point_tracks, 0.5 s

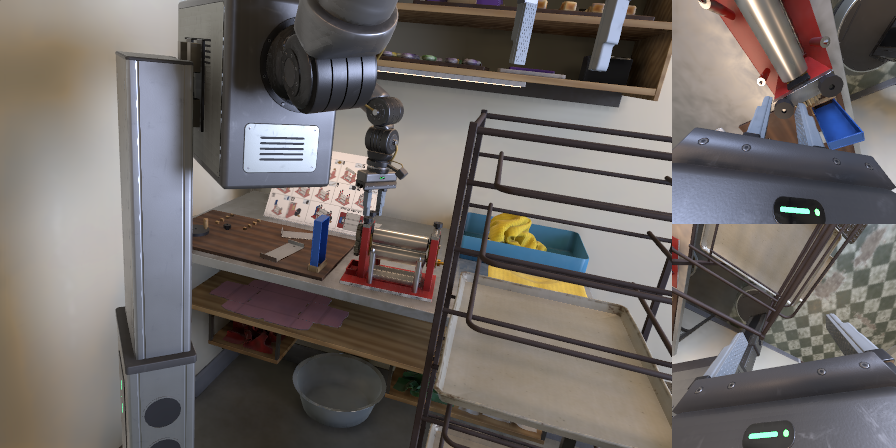R 269 -204 603, -10 94 32, 45 33 -83, 110. L 106 -36 1427, -10 94 32, -85 9 -52, 33. Base. Camera 1423, 10 -94 -32
0: (580.5, -54.0, 0.565)
1: (515.0, 53.8, 0.657)
2: (602.9, 58.9, 0.549)
10: (376.8, 170.1, 1.389)
11: (364.0, 211.3, 1.414)
12: (378.9, 210.0, 1.441)
base: (0.000, 0.000, 0.000)

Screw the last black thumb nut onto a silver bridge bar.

0: (580.5, -54.0, 0.565)
1: (515.0, 53.8, 0.657)
2: (602.8, 58.9, 0.549)
10: (361.4, 160.4, 1.403)
11: (349.6, 202.1, 1.421)
12: (363.4, 199.7, 1.461)
